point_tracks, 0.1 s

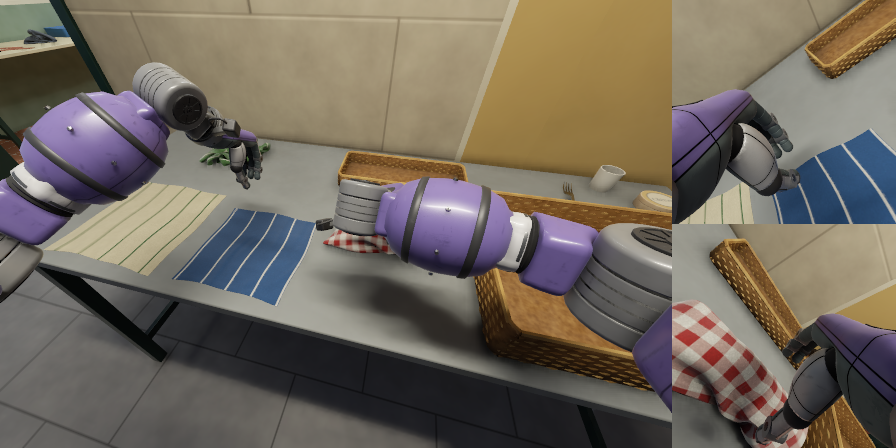R 130 -1 558, 45 55 70, 22 -83 52, 86, tips 15 -4 124, 21 97 125, 4 97 126, -13 98 122. L -187 -100 563, 1 73 68, -25 66 -71, 22, tips 15 -28 124, 21 -65 126, 4 -65 125, -12 -66 122. Base. Head 14 43. Camera 470, 0 -73 -68
0: (376.7, 186.4, 0.473)
1: (392.7, 244.0, 0.530)
2: (397.5, 203.3, 0.585)
3: (0.015, -0.004, 0.124)
4: (0.021, 0.097, 0.125)
5: (0.004, 0.097, 0.126)
6: (-0.013, 0.098, 0.122)
10: (234.5, 122.5, 0.481)
11: (244.6, 182.6, 0.548)
12: (254.0, 172.2, 0.578)
13: (0.015, -0.028, 0.124)
14: (0.021, -0.065, 0.126)
15: (0.004, -0.065, 0.125)
16: (-0.012, -0.066, 0.122)
base: (0.000, 0.000, 0.000)
head: (0.251, 0.752)

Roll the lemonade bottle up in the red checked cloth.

0: (385.6, 192.3, 0.455)
1: (394.8, 248.8, 0.524)
2: (399.8, 205.3, 0.573)
4: (0.021, 0.098, 0.126)
10: (234.4, 122.6, 0.481)
11: (244.4, 182.7, 0.548)
12: (253.9, 172.2, 0.578)
13: (0.015, -0.027, 0.124)
15: (0.004, -0.066, 0.126)
16: (-0.012, -0.065, 0.121)
